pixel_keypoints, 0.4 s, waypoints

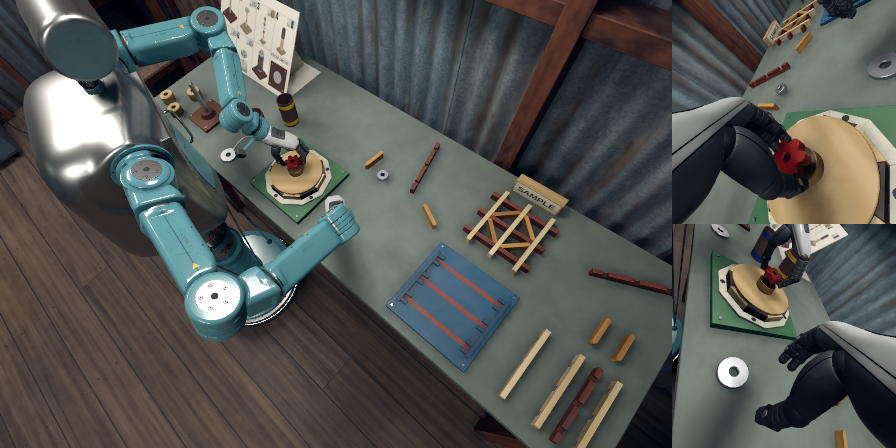R 5 0 956, 12 45 88, -8 -88 46, 62, tips 15 8 124, 21 85 125, 4 85 125. L -132 -190 1093, 12 46 88, -99 10 9, 39, tips 15 -18 124, 21 -75 125, 4 -69 124. Base. Camera 967, -12 -45 -88

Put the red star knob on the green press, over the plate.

R495464500502521498499477502t500500500i500500500m500500500 L446367501450400506461411495t502481496i500514497m500504499 B500500500
